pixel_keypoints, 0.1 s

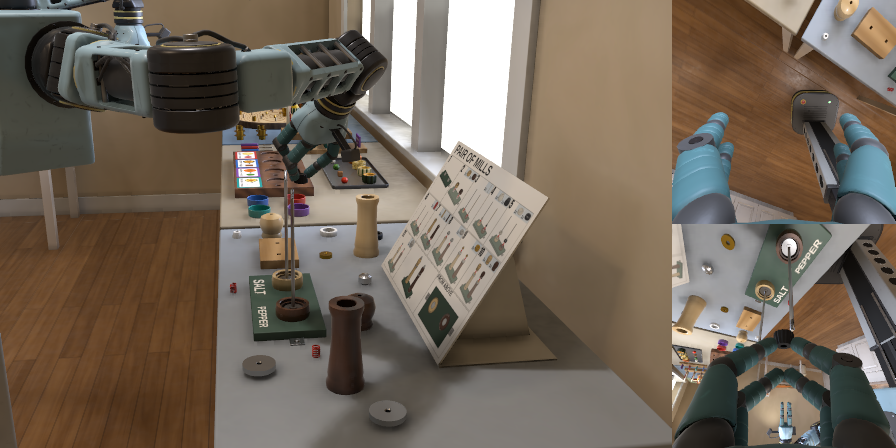R -62 -97 1145, -41 58 71, -77 20 -61, 12, tips 19 -14 130, 19 14 131, -19 7 128, -19 -7 128. L -441 -296 1551, -1 95 31, 62 25 -75, 112, tips 19 66 131, 19 -66 131, -19 -66 131, -19 66 131. Base. Camera 542, 1 -95 -31

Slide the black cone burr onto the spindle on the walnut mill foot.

R481330504455406499446408505t500505498i500491496m500499499r500501499 L294212500 B500500500
